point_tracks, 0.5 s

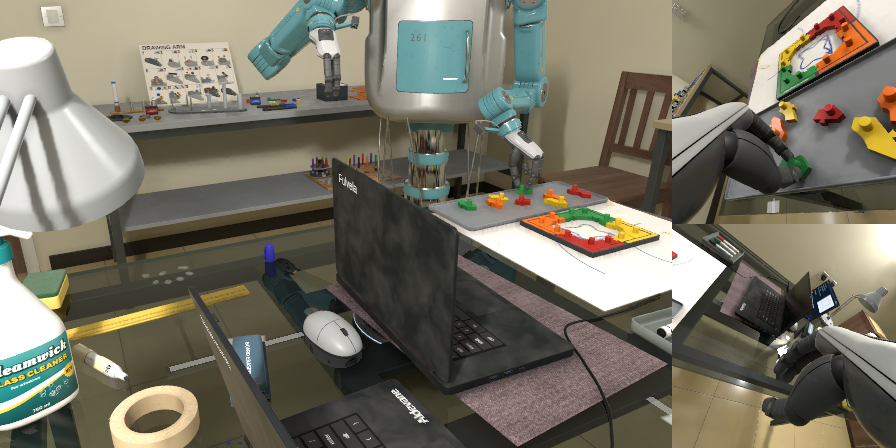R -12 -312 1268, 1 93 37, 9 37 -93, 31, tips 15 24 124, 24 70 125, 6 70 125. L 493 -106 1434, 1 93 37, -78 -22 59, 2, tips 15 -33 124, 16 -57 125, 6 -44 71. Base. Camera 469, -1 -93 -37
0: (329.3, 34.5, 1.224)
1: (329.1, 87.5, 1.292)
2: (330.8, 90.6, 1.244)
3: (0.015, 0.024, 0.124)
4: (0.024, 0.070, 0.125)
5: (0.006, 0.070, 0.125)
10: (527.8, 137.5, 1.390)
11: (518.3, 181.9, 1.440)
12: (526.6, 183.4, 1.427)
13: (0.015, -0.033, 0.124)
14: (0.016, -0.057, 0.125)
15: (0.006, -0.044, 0.071)
base: (0.000, 0.000, 0.000)

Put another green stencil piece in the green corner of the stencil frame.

0: (329.3, 34.4, 1.224)
1: (329.0, 87.5, 1.292)
2: (330.8, 90.6, 1.244)
10: (537.5, 127.3, 1.355)
11: (527.9, 173.0, 1.406)
12: (535.3, 174.6, 1.392)
13: (0.015, -0.035, 0.124)
14: (0.016, -0.055, 0.125)
